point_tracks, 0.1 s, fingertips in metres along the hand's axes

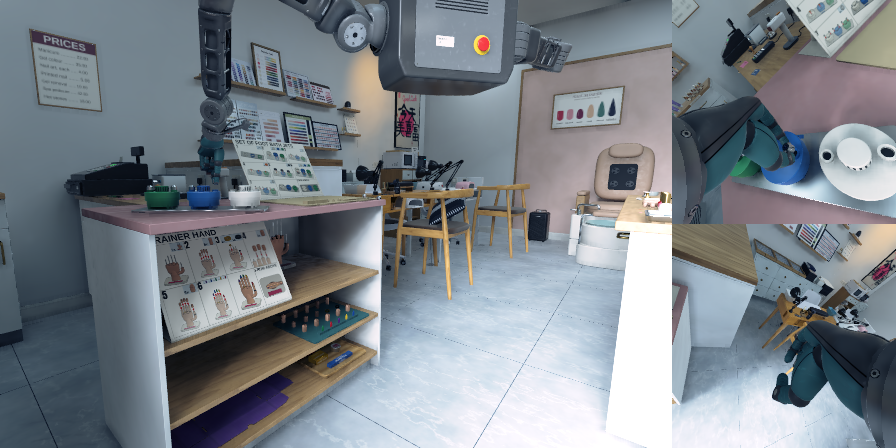R 476 -576 1546, 0 99 15, -24 -15 96, 11, tips 17 29 107, 17 65 108, 7 44 74, -10 40 66. L -376 -139 1070, -1 99 14, 55 12 -82, 6, tips 15 -31 125, 16 -60 126, 7 -44 65, -10 -42 58. Base. Camera 916, 0 -99 -15
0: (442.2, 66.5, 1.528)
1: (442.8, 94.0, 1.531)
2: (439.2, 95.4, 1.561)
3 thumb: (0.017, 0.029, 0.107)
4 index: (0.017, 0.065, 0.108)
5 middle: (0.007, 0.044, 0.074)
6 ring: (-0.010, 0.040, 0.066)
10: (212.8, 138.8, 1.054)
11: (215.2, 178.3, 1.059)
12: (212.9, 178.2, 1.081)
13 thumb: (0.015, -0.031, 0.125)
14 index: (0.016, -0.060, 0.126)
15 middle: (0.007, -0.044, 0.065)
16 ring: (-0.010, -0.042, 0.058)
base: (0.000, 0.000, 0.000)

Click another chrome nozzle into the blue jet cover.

3 thumb: (0.017, 0.028, 0.107)
4 index: (0.018, 0.065, 0.108)
5 middle: (0.007, 0.044, 0.073)
6 ring: (-0.010, 0.040, 0.065)
10: (212.8, 138.7, 1.054)
11: (215.0, 178.3, 1.062)
12: (213.3, 178.2, 1.078)
13 thumb: (0.016, -0.036, 0.123)
14 index: (0.016, -0.054, 0.124)
15 middle: (0.007, -0.044, 0.066)
